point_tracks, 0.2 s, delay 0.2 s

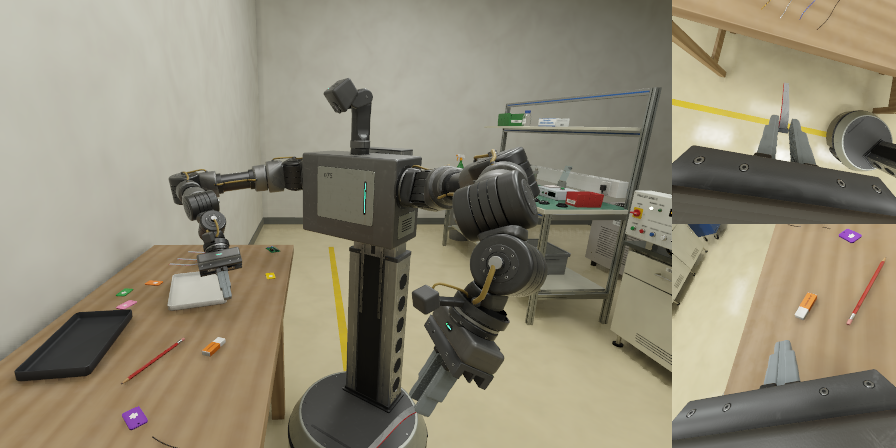R -284 183 961, 33 84 -42, -92 18 -36, 0. L 115 232 491, -46 87 20, -7 -26 96, 16. Base. Camera 513, 2 -97 -26
0: (217.2, 253.0, 1.012)
1: (230.0, 292.5, 0.965)
2: (222.2, 294.4, 0.957)
10: (469.4, 324.3, 0.467)
11: (417.8, 388.1, 0.509)
12: (425.7, 407.3, 0.474)
base: (0.000, 0.000, 0.000)

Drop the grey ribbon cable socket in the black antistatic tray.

0: (217.4, 252.6, 1.013)
1: (230.1, 292.1, 0.965)
2: (222.2, 294.0, 0.958)
10: (468.7, 324.0, 0.466)
11: (418.7, 391.7, 0.501)
12: (423.0, 402.4, 0.482)
base: (0.000, 0.000, -0.247)
